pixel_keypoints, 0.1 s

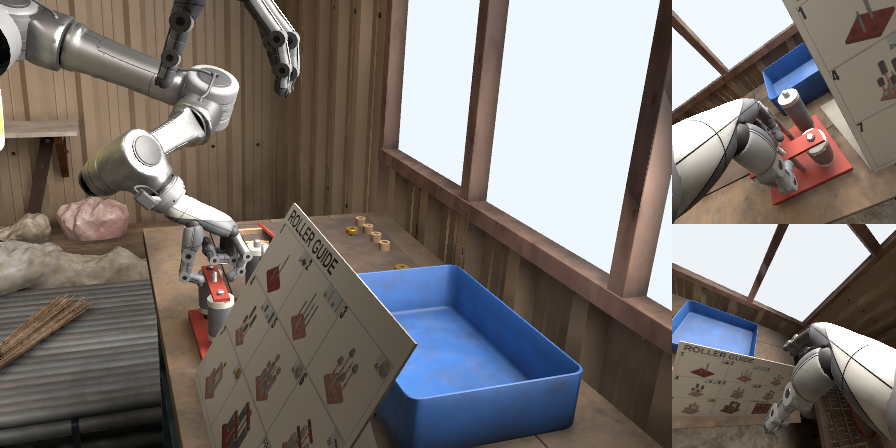R -114 -150 708, -4 94 34, 100 6 -6, 104, tips 9 -10 133, 25 112 135, 7 113 135, -11 113 131. L -193 92 1106, 2 96 27, -93 11 -34, 20, tips 16 -26 122, 17 -76 123, 7 -47 76, -11 -44 68. Base. Camera 569, 4 -94 -33

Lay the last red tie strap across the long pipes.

R387116500 L374472499365582498392577499t500501500i500499500m500500504r500501503 B500500500
